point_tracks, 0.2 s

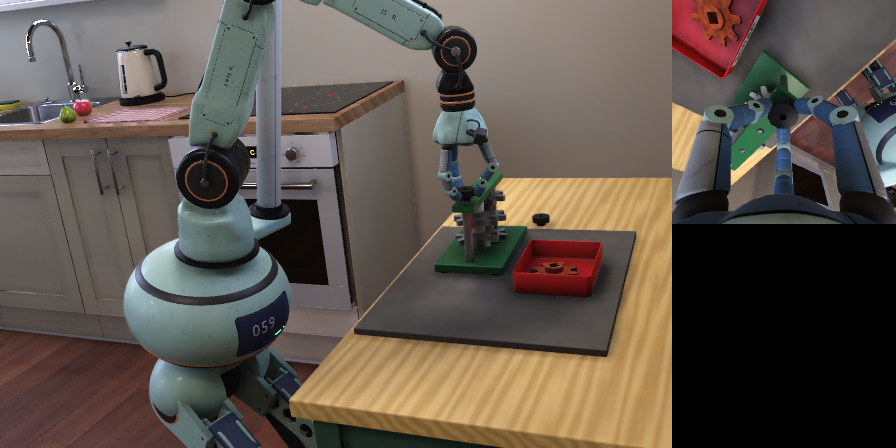R 231 -62 1416, 12 94 32, -95 2 30, 30, tips 0 -24 146, 19 11 146, -20 11 146. Base. Camera 587, -12 -94 -31
0: (458.4, 123.4, 1.379)
1: (477.3, 188.2, 1.409)
2: (449.6, 189.3, 1.424)
3: (0.000, -0.024, 0.146)
4: (0.019, 0.011, 0.146)
5: (-0.020, 0.011, 0.146)
base: (0.000, 0.000, 0.000)

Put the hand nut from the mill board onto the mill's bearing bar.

0: (458.5, 125.9, 1.380)
1: (473.3, 190.7, 1.413)
2: (453.7, 191.4, 1.423)
3: (0.000, -0.014, 0.142)
4: (0.006, 0.003, 0.140)
5: (-0.007, 0.003, 0.140)
